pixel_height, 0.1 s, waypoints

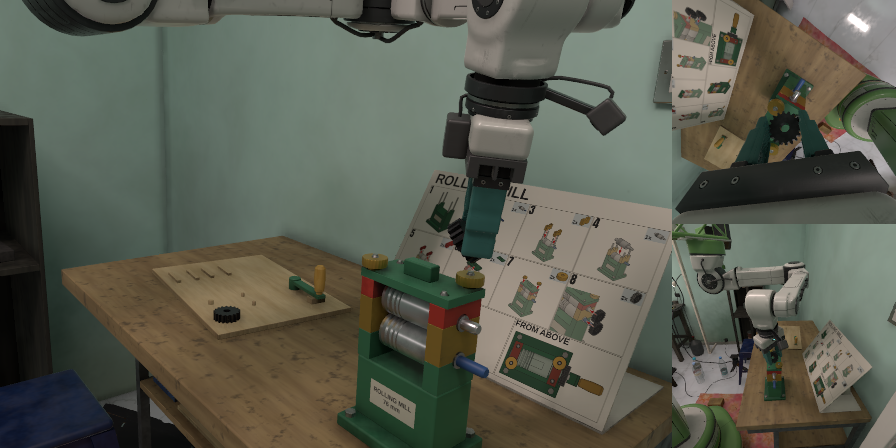R 146 128 539, -2 98 22, -17 21 -96, 41. Base. Camera 393, 1 23 97, 100 -4 0

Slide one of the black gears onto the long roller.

R515277235536527523490 B500500500
